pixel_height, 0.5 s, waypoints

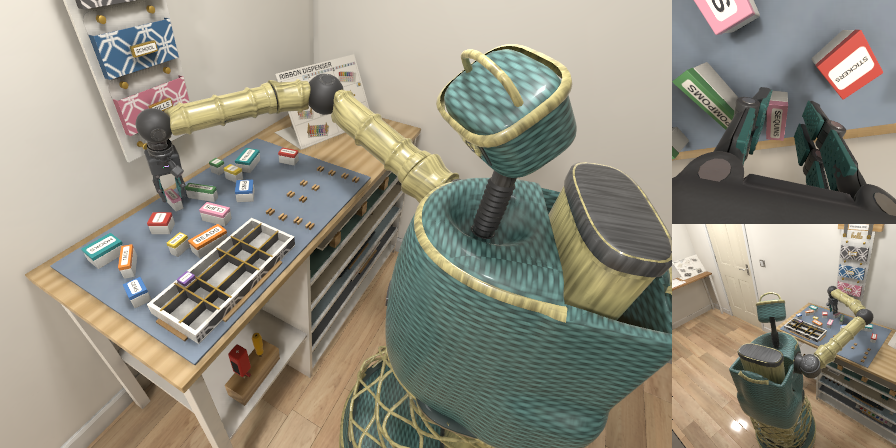R -482 674 913, -12 98 13, -85 -3 -52, 40. Base. Camera 768, 2 66 75, 100 -3 0

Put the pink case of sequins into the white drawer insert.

R169185090505478499500 B500500500
